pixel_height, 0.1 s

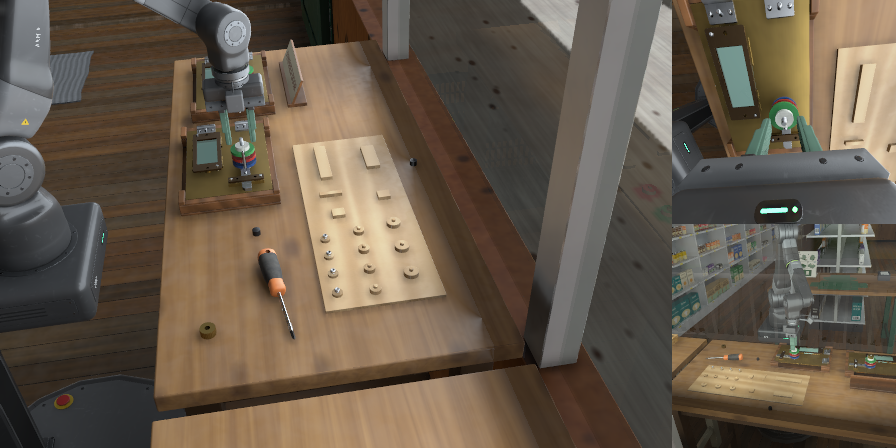R -221 722 1229, 0 100 0, 99 0 15, 36. Base. Camera 815, -3 61 79, 100 4 0

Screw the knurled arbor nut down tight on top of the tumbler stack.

R236130118500498500509
